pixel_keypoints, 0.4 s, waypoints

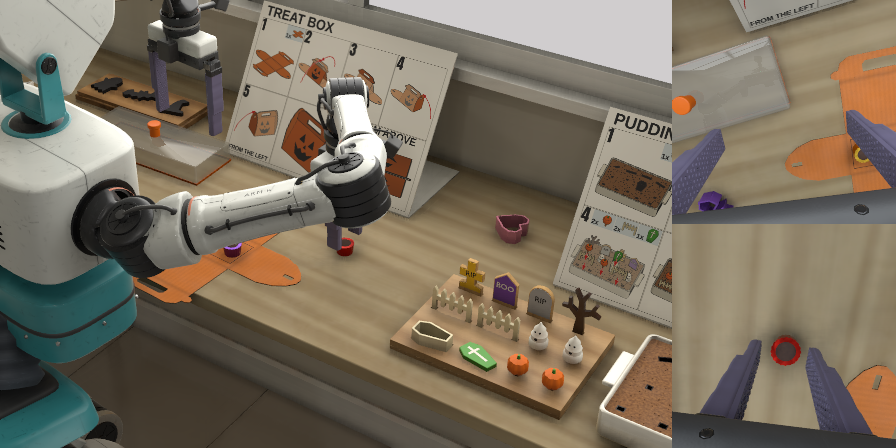R 15 17 1897, 0 83 56, -60 44 -66, 48. L -266 -196 2017, 0 83 56, 76 37 -54, 128. Base. Camera 1111, 0 -83 -56

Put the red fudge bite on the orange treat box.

R508439506520514506496540506 L348246500 B500500500
